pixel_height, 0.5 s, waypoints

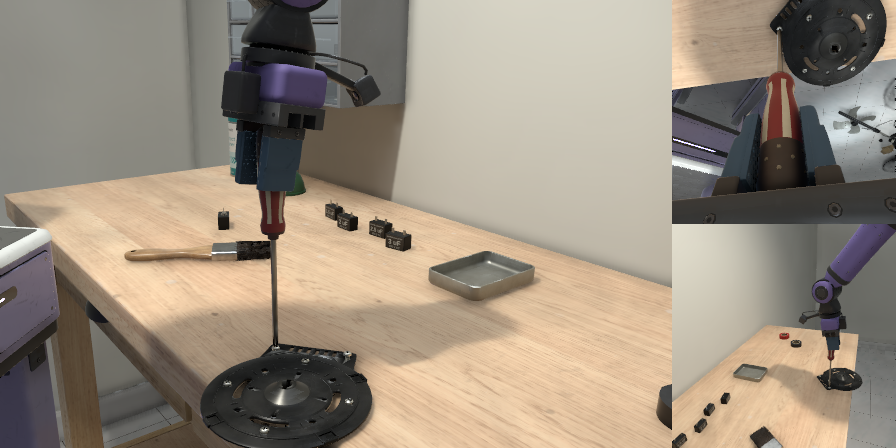R -68 134 601, -12 99 -12, 65 -1 -76, 27. Camera 331, 0 29 96, 100 -1 0

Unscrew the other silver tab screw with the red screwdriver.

R269176195501376501490
